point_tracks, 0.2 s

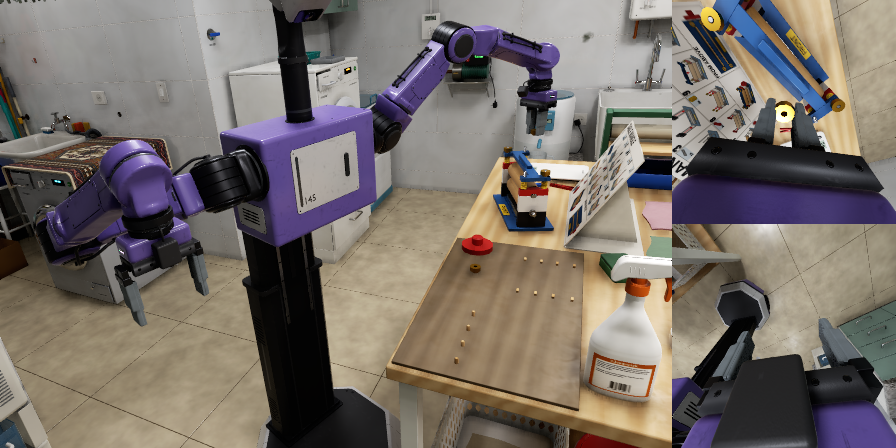R -258 120 735, 9 91 42, -72 34 -60, 94. L 617 -290 1447, 8 91 41, -46 -33 82, 25. Base. Camera 661, -9 -91 -42
0: (151.4, 230.6, 0.685)
1: (202.8, 283.9, 0.769)
2: (134.9, 316.1, 0.700)
10: (538.2, 89.5, 1.397)
11: (528.6, 128.1, 1.465)
12: (540.4, 130.6, 1.428)
base: (0.000, 0.000, 0.000)

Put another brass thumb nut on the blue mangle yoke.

0: (151.5, 230.4, 0.685)
1: (202.7, 283.8, 0.769)
2: (134.8, 315.9, 0.700)
10: (532.2, 86.3, 1.464)
11: (523.9, 123.7, 1.527)
12: (534.4, 125.0, 1.501)
